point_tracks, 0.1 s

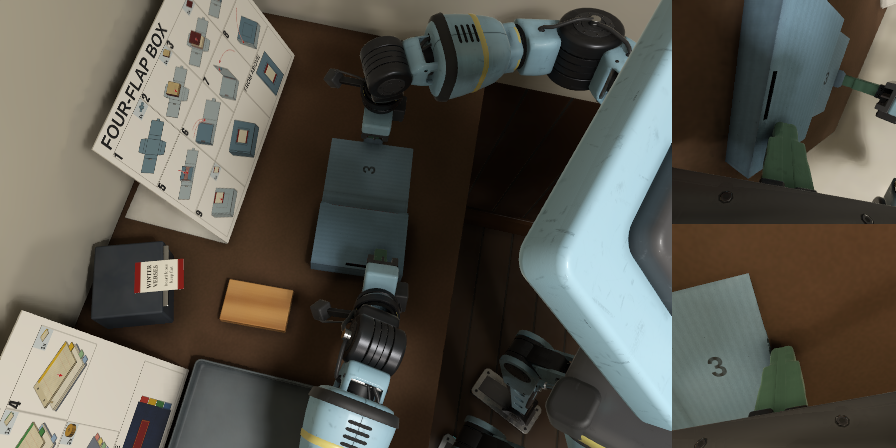R 72 -172 1066, -2 33 95, 14 -94 33, 0. L 74 56 950, 11 -53 84, 10 -84 -54, 0. Base. Camera 943, 3 -38 -93
0: (379.4, 97.2, 0.952)
1: (372.6, 136.1, 1.063)
2: (373.9, 126.7, 1.069)
10: (375.9, 302.9, 0.849)
11: (380.1, 251.6, 0.945)
12: (378.4, 261.2, 0.956)
base: (0.000, 0.000, 0.000)

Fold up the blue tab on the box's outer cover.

0: (378.4, 102.4, 0.954)
1: (371.8, 140.9, 1.064)
2: (373.0, 131.4, 1.071)
10: (375.4, 303.0, 0.856)
11: (379.5, 253.1, 0.953)
12: (377.9, 262.7, 0.963)
